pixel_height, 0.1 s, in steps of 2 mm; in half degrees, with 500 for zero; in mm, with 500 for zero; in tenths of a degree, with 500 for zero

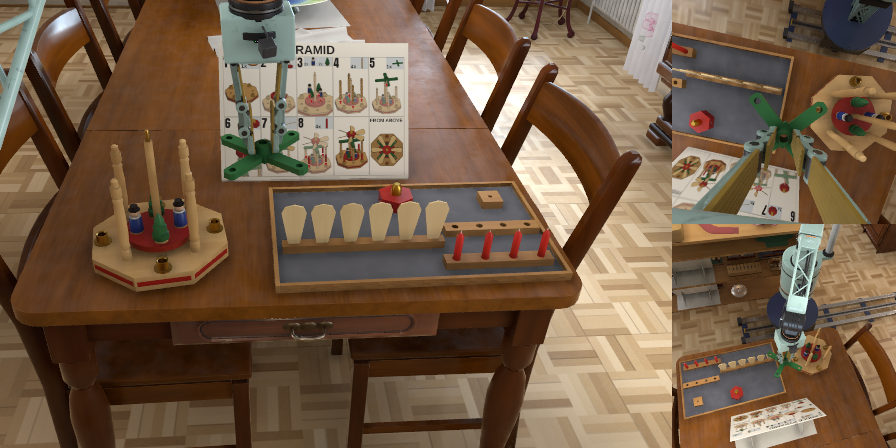R -111 582 1112, 2 100 3, -98 2 -18, 30. Base. Camera 1544, 2 57 82, 100 -4 0

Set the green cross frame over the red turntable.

R238121501498497501490
